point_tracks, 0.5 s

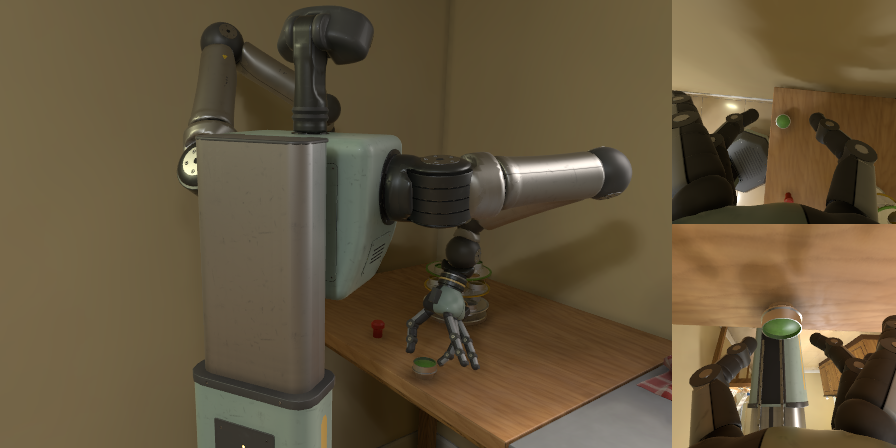R 196 276 1189, -37 92 -16, 71 16 -68, 62, tips 0 -41 145, 23 102 129, 0 38 146, -23 100 132. L -112 -60 1547, -30 75 58, 81 -12 57, 59, tips 0 40 145, 23 -101 131, 0 -38 147, -23 -102 129. Base. Camera 582, 1 -98 -22
0: (445.0, 298.9, 1.208)
1: (410.9, 345.2, 1.216)
2: (442.4, 357.6, 1.161)
3: (0.000, -0.041, 0.145)
4: (0.023, 0.102, 0.129)
5: (0.000, 0.038, 0.146)
6: (-0.023, 0.100, 0.132)
10: (306.9, 166.6, 1.478)
11: (307.0, 200.2, 1.570)
12: (282.8, 202.9, 1.525)
13: (0.000, 0.040, 0.145)
14: (0.023, -0.101, 0.131)
15: (0.000, -0.038, 0.147)
16: (-0.023, -0.102, 0.129)
base: (0.000, 0.000, 0.000)

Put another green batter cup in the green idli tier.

0: (444.2, 307.5, 1.214)
1: (415.9, 355.9, 1.212)
2: (435.4, 363.8, 1.177)
3: (0.000, -0.030, 0.144)
4: (0.023, 0.100, 0.131)
5: (0.000, 0.023, 0.145)
6: (-0.023, 0.101, 0.130)
10: (306.9, 166.6, 1.478)
11: (307.1, 200.2, 1.571)
12: (282.8, 202.9, 1.525)
13: (0.000, 0.040, 0.146)
14: (0.023, -0.104, 0.128)
